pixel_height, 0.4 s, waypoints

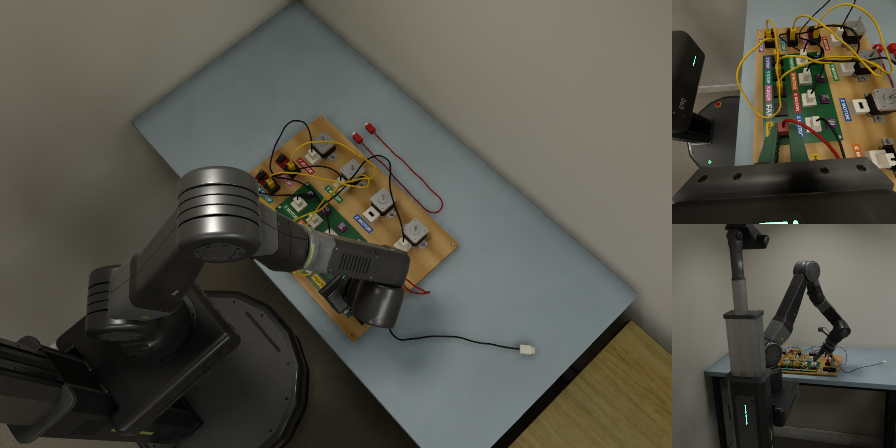R -89 1152 353, -40 77 50, 75 -4 66, 13. Base. Camera 1237, -7 93 37, 100 7 0

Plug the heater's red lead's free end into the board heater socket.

R329272060503500507487 B500500500
